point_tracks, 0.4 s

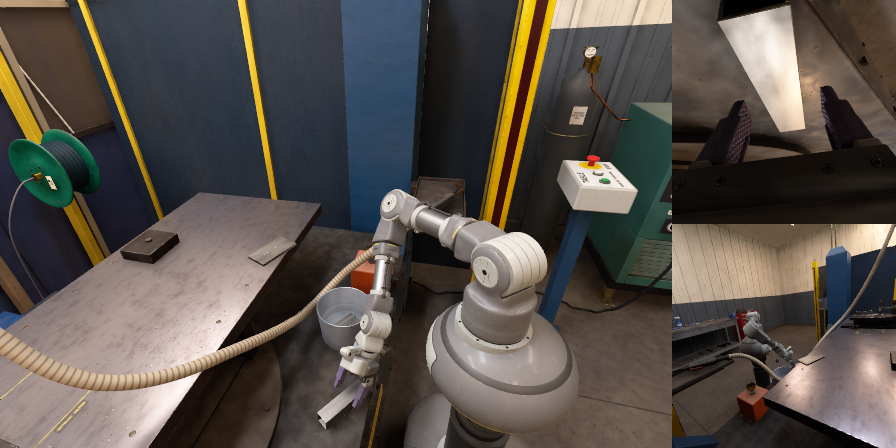R 35 483 991, -34 92 18, 64 37 -68, 71. Camera 983, -6 -86 -52
0: (361.9, 355.3, 0.969)
1: (337.1, 380.3, 1.022)
2: (357.9, 402.3, 0.960)

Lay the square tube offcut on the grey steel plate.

0: (357.8, 366.7, 0.977)
1: (334.5, 391.9, 1.026)
2: (352.5, 411.7, 0.972)
